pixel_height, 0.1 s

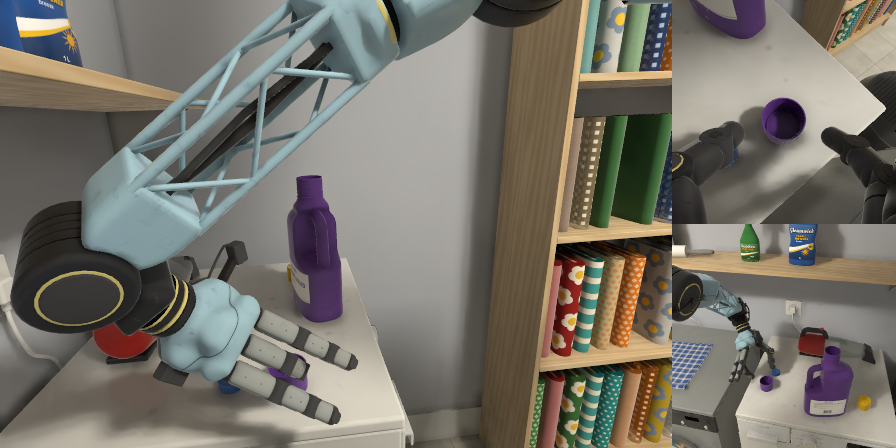R -108 309 426, 38 74 55, 83 -1 -56, 78, tips 0 -52 176, 30 122 160, 0 49 178, -30 125 156. Camera 387, -1 28 96, 100 4 0

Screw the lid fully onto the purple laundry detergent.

R267355078500500500499t500501500i500503497m500500500r500500500
